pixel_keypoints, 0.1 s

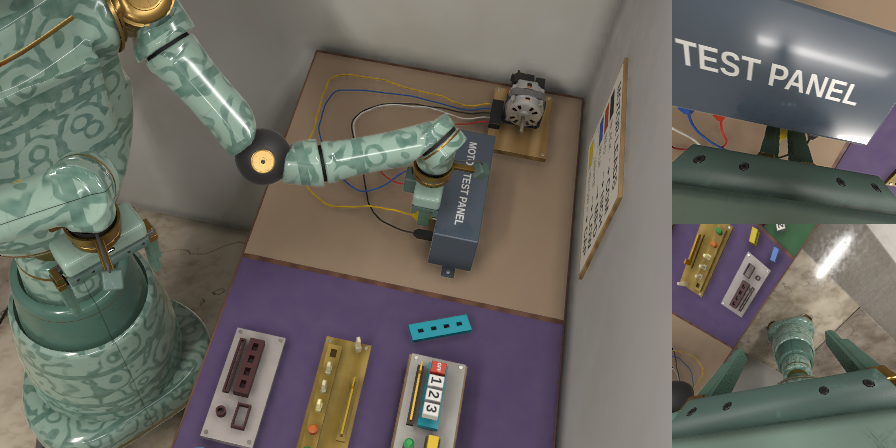R -300 81 1125, -2 58 81, -79 48 -37, 110. L 164 -16 1540, -2 58 81, -22 79 -57, 12. Base. Camera 2086, 2 -59 -81

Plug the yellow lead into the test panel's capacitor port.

R261511500 L597426500589493502591481498 B500500500
